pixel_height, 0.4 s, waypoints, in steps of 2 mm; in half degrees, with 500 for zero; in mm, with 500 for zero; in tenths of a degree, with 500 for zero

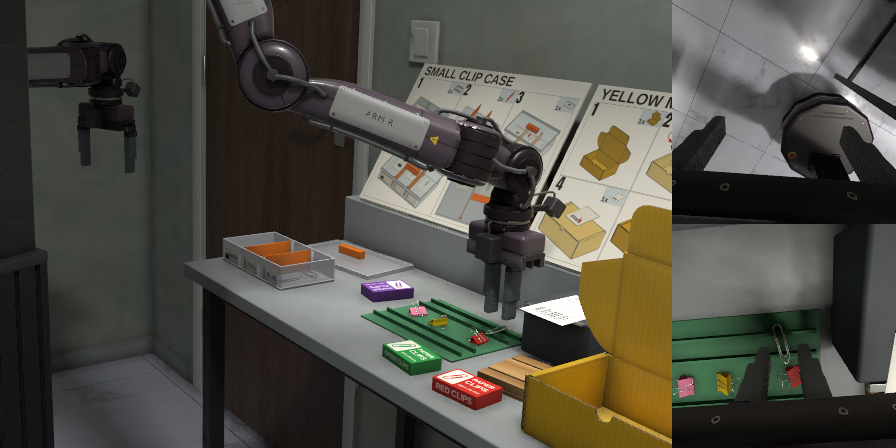R 255 428 1255, 0 100 0, 57 0 -82, 25. L -452 342 1821, 0 100 0, 86 0 -50, 110. Base. Camera 1274, 1 24 97, 100 -4 0

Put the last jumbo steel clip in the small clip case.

R496324409500500500500 L107162466 B500500500
